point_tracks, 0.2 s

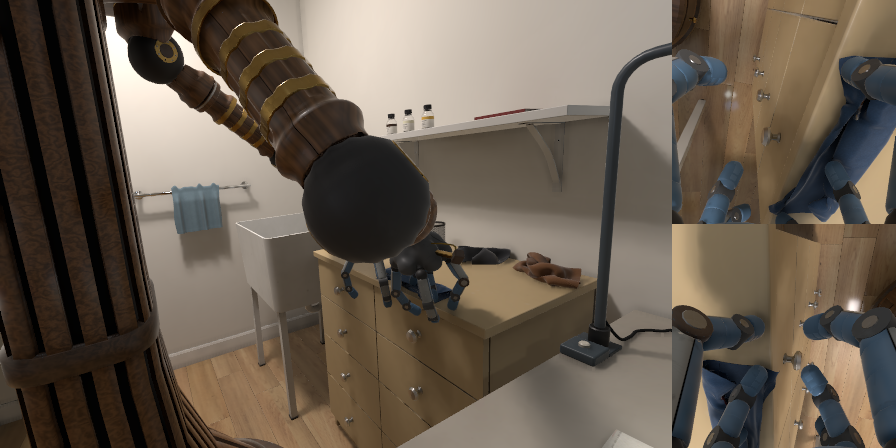R 220 184 764, 31 92 26, -92 22 32, 57, tips 0 -38 179, 38 0 178, 0 39 179, -38 0 179. L 127 167 913, 23 93 27, 0 -28 96, 140, tips 0 80 179, 79 0 179, 0 -79 179, -79 0 179. Base. Camera 494, -7 -98 -18
0: (419.5, 257.0, 0.733)
1: (450.1, 301.8, 0.752)
2: (415.4, 306.6, 0.777)
3: (0.000, -0.038, 0.179)
4: (0.038, 0.000, 0.178)
5: (0.000, 0.039, 0.179)
6: (-0.038, 0.000, 0.179)
10: (373.2, 244.2, 0.881)
11: (378.5, 272.6, 0.990)
12: (386.4, 299.6, 0.836)
13: (0.000, 0.080, 0.179)
14: (0.079, 0.000, 0.179)
15: (0.000, -0.079, 0.179)
16: (-0.079, 0.000, 0.179)
base: (0.000, 0.000, 0.000)

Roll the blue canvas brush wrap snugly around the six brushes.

0: (419.6, 258.4, 0.735)
1: (450.1, 303.4, 0.752)
2: (415.3, 308.2, 0.777)
4: (0.039, 0.000, 0.179)
6: (-0.041, 0.003, 0.180)
10: (373.4, 244.6, 0.882)
11: (378.5, 273.5, 0.990)
12: (386.6, 299.8, 0.837)
13: (0.000, 0.078, 0.179)
15: (0.000, -0.080, 0.179)
16: (-0.081, 0.002, 0.179)
